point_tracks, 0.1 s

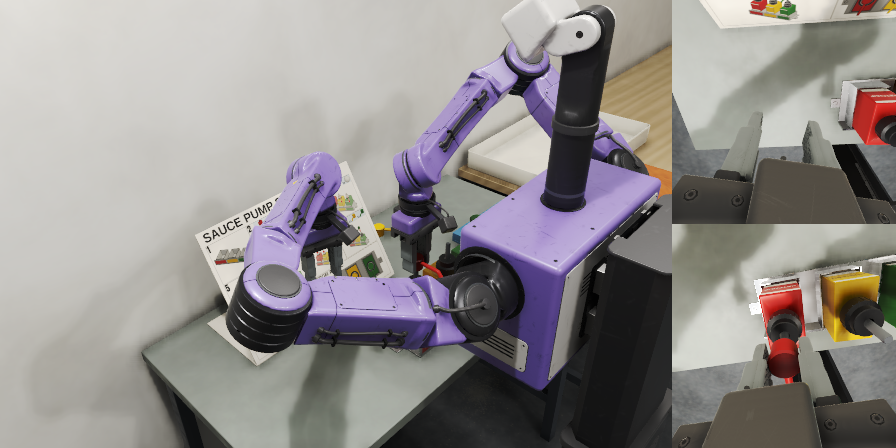R 160 74 1221, 6 84 54, 72 -41 56, 30. L -24 95 1152, 7 84 55, 87 -31 38, 43. Base. Camera 925, -7 -84 -54
0: (415.6, 208.8, 1.156)
1: (406.7, 265.6, 1.207)
2: (423.1, 254.3, 1.235)
10: (317.2, 219.9, 1.087)
11: (337.0, 267.6, 1.164)
12: (307.5, 279.2, 1.141)
base: (0.000, 0.000, 0.000)

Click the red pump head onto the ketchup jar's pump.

0: (415.7, 214.6, 1.164)
1: (408.7, 269.6, 1.218)
2: (421.6, 260.6, 1.240)
10: (317.0, 220.0, 1.088)
11: (336.8, 267.7, 1.165)
12: (307.4, 279.3, 1.141)
